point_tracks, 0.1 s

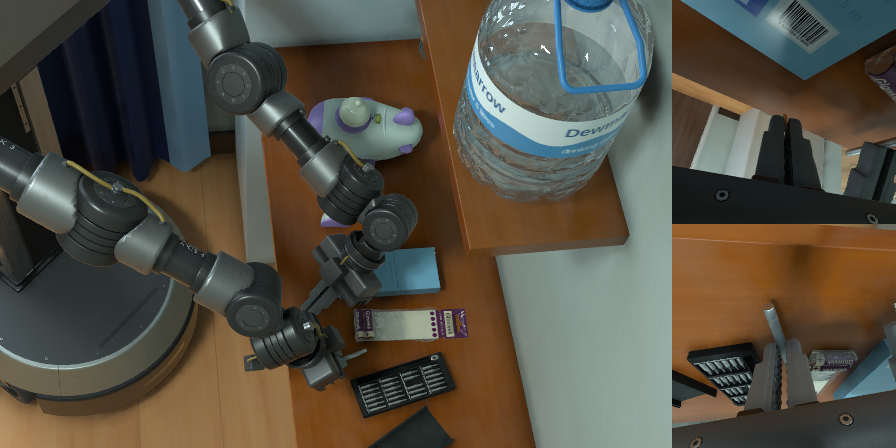R 0 215 1768, 37 26 89, -42 -81 40, 7. L -39 135 1807, -59 66 47, 56 75 -36, 3. Camera 1691, 7 -47 -88
0: (305.7, 346.9, 1.660)
1: (338.8, 366.2, 1.762)
2: (331.8, 351.6, 1.773)
10: (355.1, 258.7, 1.750)
11: (314.8, 312.4, 1.802)
12: (307.0, 301.3, 1.811)

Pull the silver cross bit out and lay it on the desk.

0: (305.0, 350.8, 1.673)
1: (337.2, 368.0, 1.776)
2: (332.0, 357.1, 1.784)
10: (356.2, 261.8, 1.761)
11: (315.7, 314.0, 1.814)
12: (308.9, 304.4, 1.821)
